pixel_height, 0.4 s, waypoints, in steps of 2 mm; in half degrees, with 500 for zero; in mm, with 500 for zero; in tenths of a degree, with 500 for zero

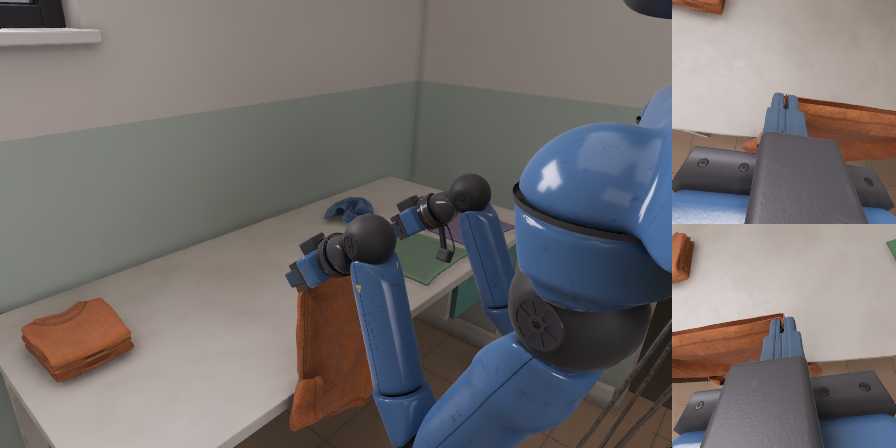R 105 440 944, -65 61 45, 63 10 77, 3. L -62 437 763, -52 62 59, 70 -9 71, 3. Base. Camera 1484, 1 40 92, 100 -2 0

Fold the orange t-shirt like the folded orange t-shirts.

R380236522500500500497 L295276523500500500497 B510501500
